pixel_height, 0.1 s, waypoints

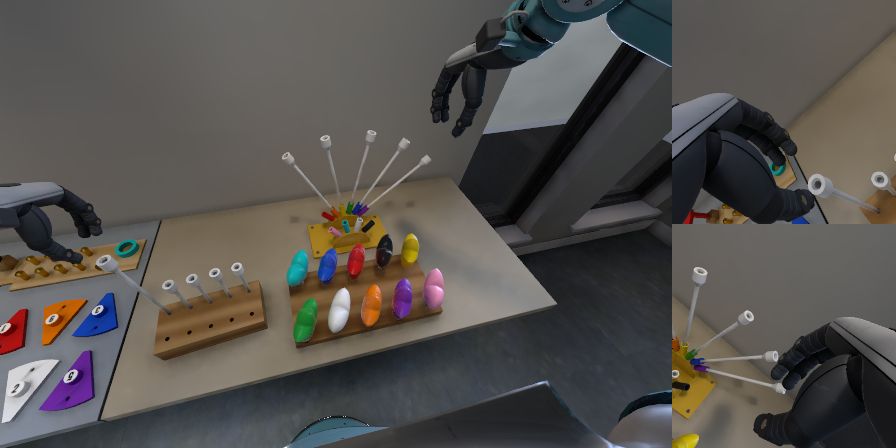R 193 205 419, 0 100 0, -22 0 97, 36, tips 15 21 124, 24 72 125, 7 73 125. L -390 307 240, 0 100 0, 23 0 -97, 36, tips 15 -21 124, 24 -72 125, 7 -72 125. Base. Head -13 48. Camera 626, 0 74 67, 100 0 0

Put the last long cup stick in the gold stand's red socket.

R449120422499500500501t500500500i500499500m500499500 L084244310500500500501t500500500i500501500m500501500 B500500500 E503499
